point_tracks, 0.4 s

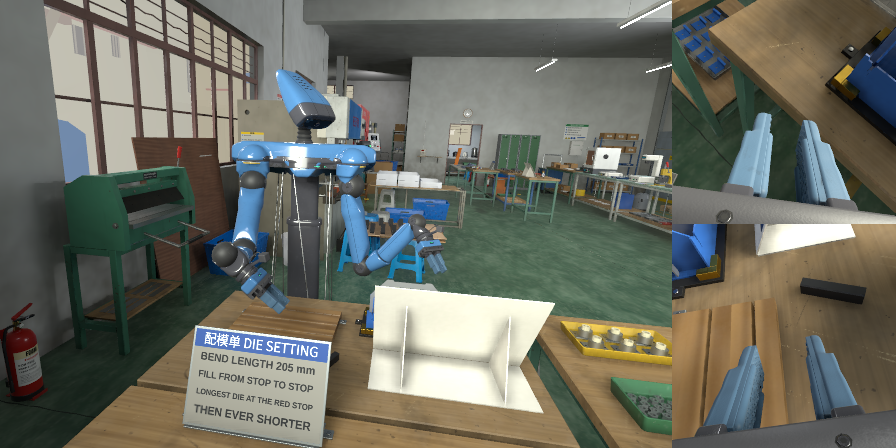R -160 239 1122, 74 67 3, -15 22 -97, 36. L 405 178 1476, 30 82 -49, -90 6 -44, 23. Base. Camera 1484, 4 -97 -22
0: (250.4, 276.8, 1.118)
1: (283.5, 299.9, 1.149)
2: (278.1, 307.8, 1.095)
10: (426.1, 242.6, 1.535)
11: (434.7, 269.2, 1.467)
12: (443.2, 268.0, 1.485)
base: (0.000, 0.000, 0.000)

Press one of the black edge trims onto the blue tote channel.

0: (216.4, 285.9, 1.092)
1: (251.5, 308.9, 1.123)
2: (244.3, 317.5, 1.069)
10: (426.2, 242.6, 1.535)
11: (434.7, 269.3, 1.466)
12: (443.2, 268.0, 1.485)
